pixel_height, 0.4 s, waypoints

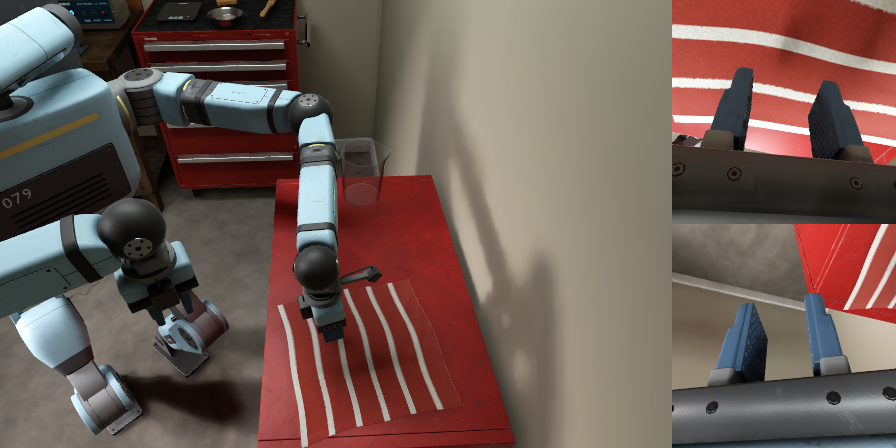R -249 575 408, 1 100 4, 87 -3 49, 32. L -9 760 500, 12 99 3, 23 0 -97, 44. Camera 826, 0 70 71, 100 0 0

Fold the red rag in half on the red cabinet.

R206310223507551498500 L405306109508500471487
